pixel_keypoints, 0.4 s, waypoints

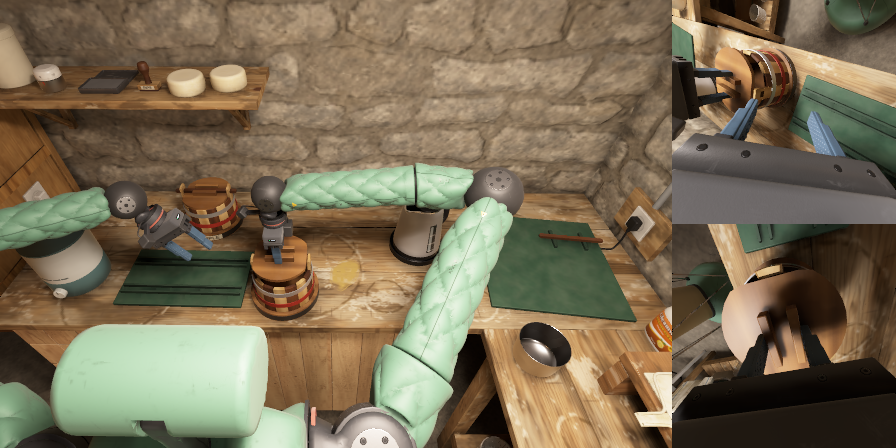R -157 78 1032, 0 72 70, 0 -70 72, 45. L -362 68 971, 57 59 58, -82 40 40, 70. Base. Camera 1873, 0 -71 -70

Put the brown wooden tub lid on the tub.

R439504517442560520445538512 L323497500350547500373527500 B500500500
